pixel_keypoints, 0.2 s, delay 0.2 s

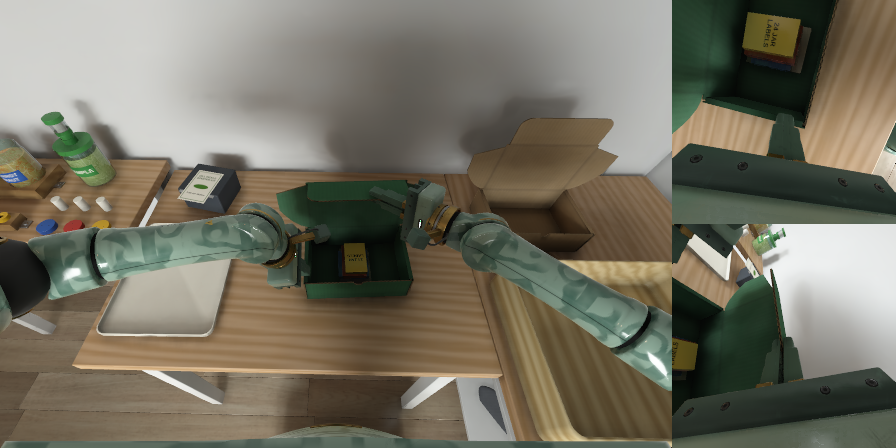R 79 -55 580, -75 -40 52, -2 -78 -63, 3. L -68 98 641, 26 40 88, 3 90 -43, 0. Base. Head 0 52. Camera 654, 0 -62 -78

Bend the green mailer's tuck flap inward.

R599480468540463484541442485 L444545514467578512467564512 B500500500 E499500
